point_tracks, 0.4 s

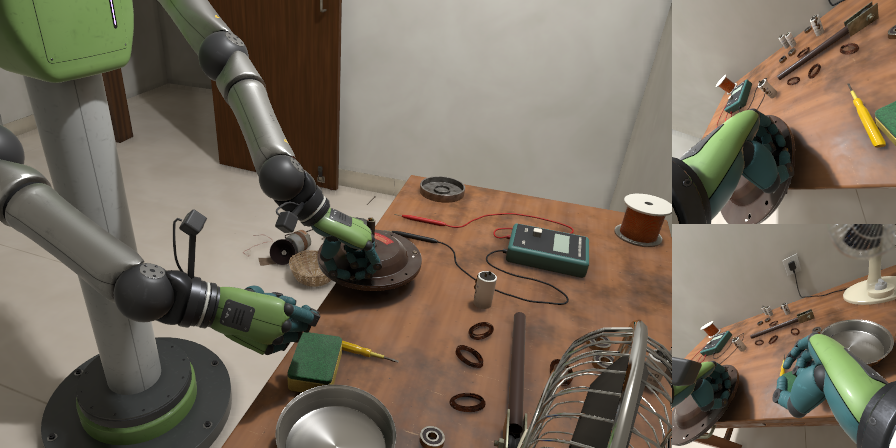R -49 122 783, 52 10 84, 80 29 -53, 5, tips 18 33 107, 18 61 108, 6 44 74, -10 40 66, -22 39 59. L 30 98 942, 8 87 49, -100 4 9, 0, tips 17 -35 106, 18 -58 108, 6 -44 74, -10 -40 66, -21 -39 60. Camera 1318, 1 -87 -50
0: (246.4, 309.3, 0.682)
1: (294.6, 303.7, 0.790)
2: (307.6, 309.9, 0.777)
3: (0.018, 0.033, 0.107)
4: (0.018, 0.061, 0.108)
5: (0.006, 0.044, 0.074)
6: (-0.010, 0.040, 0.066)
7: (-0.022, 0.039, 0.059)
10: (347.9, 219.3, 0.883)
11: (346.6, 279.2, 0.943)
12: (358.2, 278.9, 0.941)
13: (0.017, -0.035, 0.106)
14: (0.018, -0.058, 0.108)
15: (0.006, -0.044, 0.074)
16: (-0.010, -0.040, 0.066)
17: (-0.021, -0.039, 0.060)

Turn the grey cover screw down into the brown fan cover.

0: (246.6, 309.2, 0.682)
1: (294.8, 303.6, 0.790)
2: (307.8, 309.8, 0.777)
3: (0.018, 0.032, 0.107)
10: (348.7, 219.0, 0.884)
11: (347.5, 278.8, 0.944)
12: (358.8, 278.8, 0.941)
13: (0.018, -0.039, 0.105)
14: (0.019, -0.051, 0.106)
15: (0.007, -0.044, 0.070)
16: (-0.010, -0.040, 0.062)
17: (-0.021, -0.039, 0.057)
